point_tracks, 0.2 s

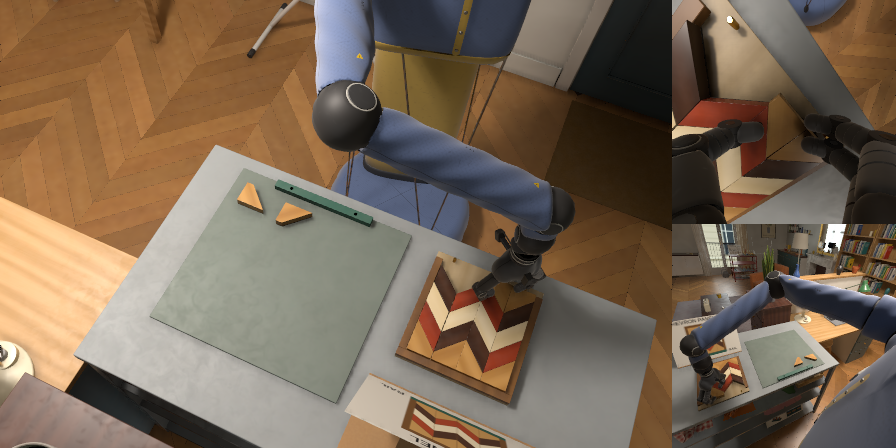R 391 152 1490, -2 49 87, 93 -31 20, 45, tips 0 -35 159, 15 33 161, -15 32 160. Camera 1411, 2 -48 -88
0: (514.6, 265.7, 1.386)
1: (488.6, 292.3, 1.484)
2: (513.0, 283.2, 1.497)
3: (0.000, -0.035, 0.159)
4: (0.015, 0.033, 0.161)
5: (-0.015, 0.032, 0.160)

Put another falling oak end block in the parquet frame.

0: (510.3, 260.1, 1.371)
1: (484.8, 288.0, 1.469)
2: (508.7, 277.4, 1.483)
3: (0.000, -0.034, 0.159)
4: (0.015, 0.032, 0.160)
5: (-0.015, 0.033, 0.161)
